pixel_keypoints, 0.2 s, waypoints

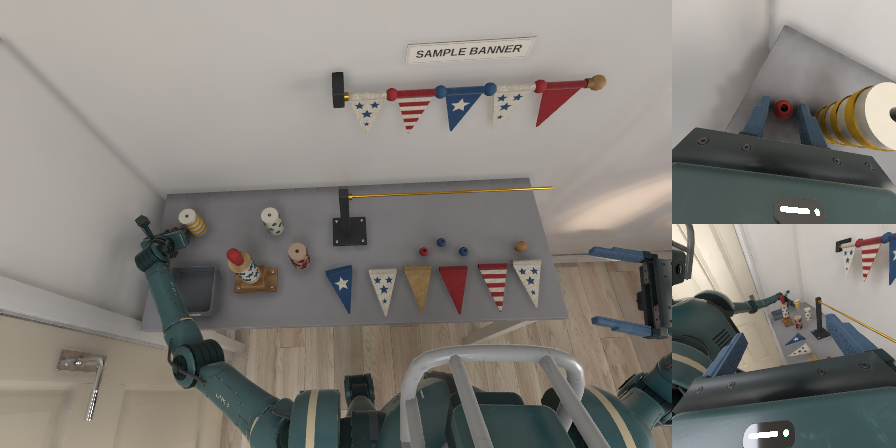R 441 102 603, -96 -16 21, 24 -89 39, 110. L -487 22 1094, -15 -31 94, 96 -26 7, 39. Base. Camera 990, -5 -42 -91

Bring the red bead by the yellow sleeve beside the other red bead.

R844612500 L328531503343508501337510503 B500500500
